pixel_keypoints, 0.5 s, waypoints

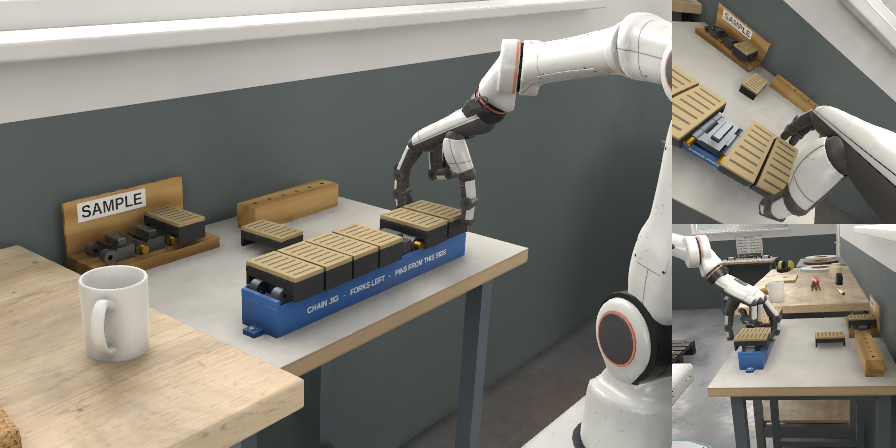R 176 -31 1504, -2 95 31, -74 -22 63, 111, tips 21 0 177, 34 132 178, 9 133 178, -14 57 89, -31 56 82. Base. Camera 538, 2 -95 -32

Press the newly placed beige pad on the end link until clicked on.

R602355495621463503576447489t500517500i500482500m500482500r500500505l501499502 B500500500
